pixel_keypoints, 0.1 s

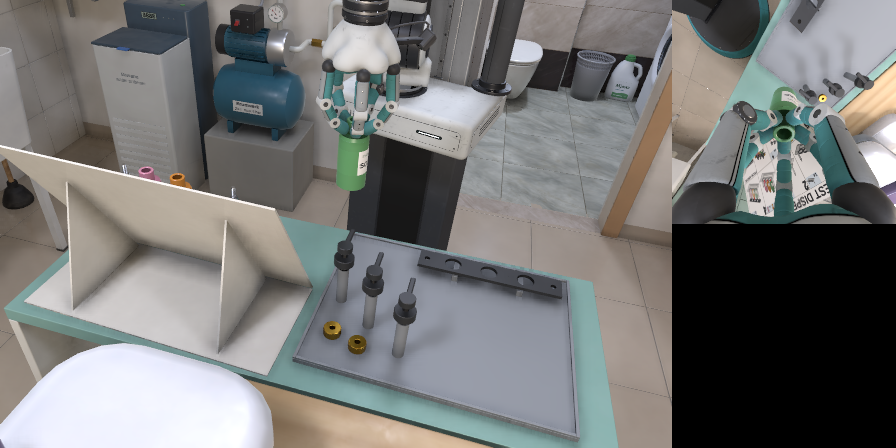R 29 -147 786, -6 81 59, -55 46 -69, 19, tips 0 -17 144, 17 -5 145, 10 15 144, -10 15 145, -17 -6 145. Base. Camera 634, 5 -80 -60

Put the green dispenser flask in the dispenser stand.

R492207521490324515486333526t500518489i472511478m485477481r516476480l529510478
